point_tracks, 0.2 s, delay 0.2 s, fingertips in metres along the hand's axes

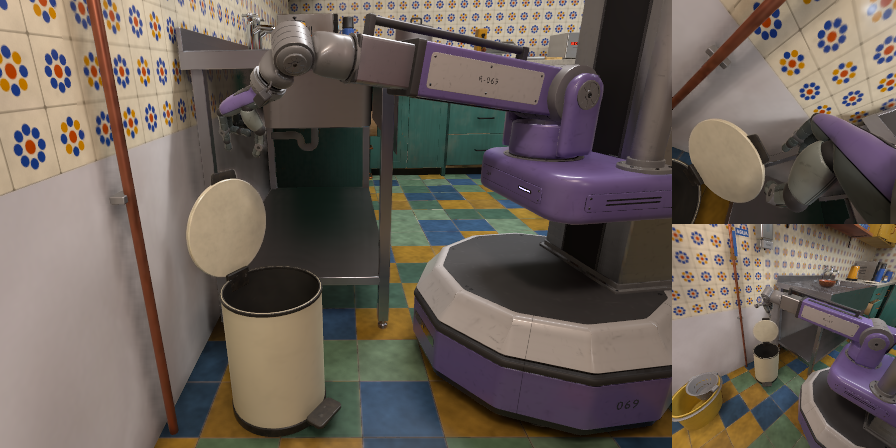R -187 -152 841, -3 77 64, -94 -24 24, 27, tips 15 16 122, 15 79 123, 6 36 86, -8 31 78, -19 32 70. Camera 714, -2 -94 -34
0: (233.1, 87.7, 0.764)
1: (250.9, 148.8, 0.835)
2: (230.2, 144.1, 0.847)
3 thumb: (0.015, 0.016, 0.122)
4 index: (0.015, 0.079, 0.123)
5 middle: (0.006, 0.036, 0.086)
6 ring: (-0.008, 0.031, 0.078)
7 little: (-0.019, 0.032, 0.070)

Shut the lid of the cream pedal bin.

0: (213.6, 109.9, 0.775)
1: (233.7, 165.5, 0.855)
2: (213.4, 160.4, 0.864)
5 middle: (0.006, 0.036, 0.087)
7 little: (-0.018, 0.032, 0.070)
